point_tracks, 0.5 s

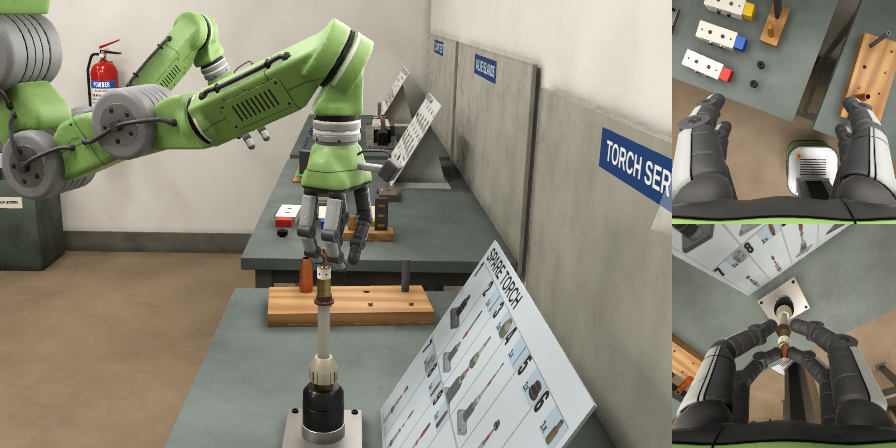R 0 41 1019, -1 97 26, -52 22 -83, 13, tips 18 -14 147, 18 15 147, -18 10 145, -18 -10 145. L -191 -201 1756, 43 82 37, 30 25 -92, 126, tips 18 74 147, 18 -74 147, -18 -74 147, -18 74 147. Base. Camera 1363, 1 -97 -26
0: (335.5, 163.8, 0.988)
1: (341.4, 251.4, 1.033)
2: (328.2, 257.8, 1.006)
3: (0.018, -0.014, 0.147)
4: (0.018, 0.015, 0.147)
5: (-0.018, 0.010, 0.145)
6: (-0.018, -0.010, 0.145)
10: (224.0, 86.1, 1.711)
11: (256.7, 138.6, 1.689)
12: (243.4, 128.9, 1.823)
13: (0.018, 0.074, 0.147)
14: (0.018, -0.074, 0.147)
15: (-0.018, -0.074, 0.147)
16: (-0.018, 0.074, 0.147)
base: (0.000, 0.000, 0.000)

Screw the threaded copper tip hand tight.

0: (321.7, 165.3, 0.980)
1: (333.9, 257.3, 1.009)
2: (308.7, 256.1, 1.013)
5: (-0.018, -0.006, 0.137)
6: (-0.018, 0.006, 0.137)
10: (223.9, 86.1, 1.711)
11: (256.6, 138.6, 1.689)
12: (243.3, 128.9, 1.823)
